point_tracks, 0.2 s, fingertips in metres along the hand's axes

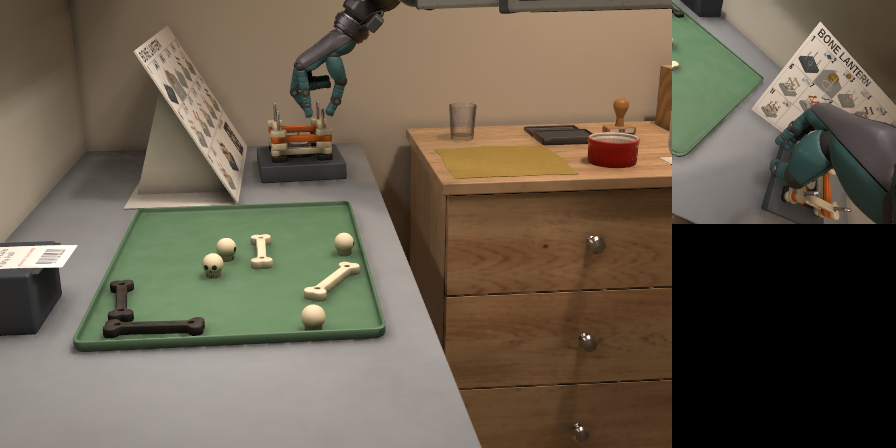R -30 -201 1507, 4 95 31, -100 5 -3, 22, tips 15 29 122, 23 66 123, 6 65 123, -8 31 78, -18 32 70. Base. Camera 431, -2 -95 -31
0: (314.9, 37.5, 1.470)
1: (329.8, 107.0, 1.508)
2: (305.9, 108.1, 1.507)
3 thumb: (0.015, 0.029, 0.122)
4 index: (0.023, 0.066, 0.123)
5 middle: (0.006, 0.065, 0.123)
6 ring: (-0.008, 0.031, 0.078)
7 little: (-0.018, 0.032, 0.070)
base: (0.000, 0.000, 0.000)

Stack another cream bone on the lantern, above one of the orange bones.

0: (313.3, 50.6, 1.414)
1: (329.3, 122.6, 1.451)
2: (304.6, 123.5, 1.453)
3 thumb: (0.014, 0.028, 0.122)
4 index: (0.023, 0.065, 0.124)
